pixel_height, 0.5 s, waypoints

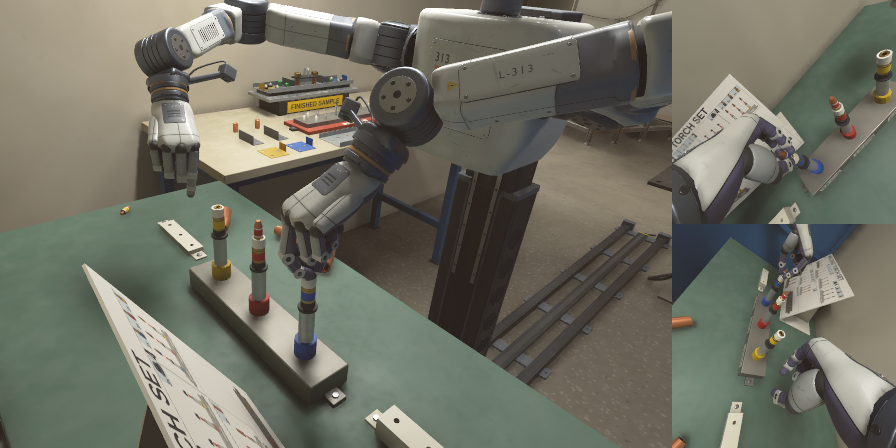R -229 330 714, 0 100 1, 36 1 -93, 12, tips 15 28 124, 15 66 126, 7 43 74, -10 41 66, -22 39 59. L -8 319 475, 1 100 0, 89 -1 45, 2, tips 16 -38 124, 24 -55 125, 6 -55 125, -10 -41 57, -21 -41 52. Base. Camera 502, 3 48 88, 100 -7 0

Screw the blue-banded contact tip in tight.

R188183172t500500500i501501500m500500500l500500500 L310265183500581501498t498491497i498508497m500505498r499498498l500500500 B500500500
